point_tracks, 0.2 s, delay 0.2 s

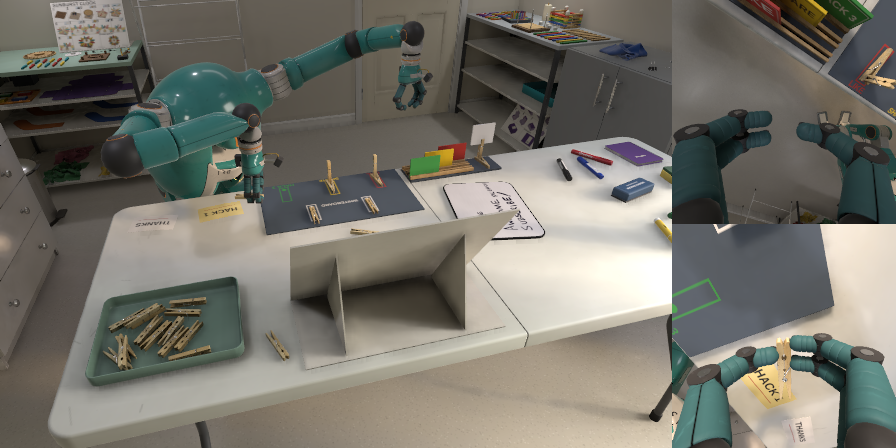R -217 -71 1244, 3 83 56, -7 56 -83, 9, tips 0 -14 128, 12 13 130, -12 13 130. L 241 -384 1487, 4 82 56, -76 39 -52, 24, tips 0 21 129, 12 -20 130, -12 -20 131. Base. Camera 1451, -3 -82 -57
0: (251.5, 158.4, 1.177)
1: (258.4, 195.0, 1.256)
2: (256.2, 200.4, 1.232)
3: (0.000, -0.014, 0.128)
4: (0.012, 0.013, 0.130)
5: (-0.012, 0.013, 0.130)
10: (409.3, 71.1, 1.419)
11: (402.8, 109.5, 1.475)
12: (411.6, 106.1, 1.498)
13: (0.000, 0.021, 0.129)
14: (0.012, -0.020, 0.130)
15: (-0.012, -0.020, 0.131)
base: (0.000, 0.000, 0.000)

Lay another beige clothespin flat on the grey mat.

0: (251.6, 158.4, 1.177)
1: (258.2, 195.8, 1.252)
2: (256.7, 199.5, 1.236)
3: (0.000, -0.009, 0.126)
4: (0.012, 0.009, 0.128)
5: (-0.012, 0.009, 0.129)
10: (409.4, 71.2, 1.419)
11: (402.9, 109.5, 1.475)
12: (411.7, 106.2, 1.498)
base: (-0.003, -0.011, -0.203)
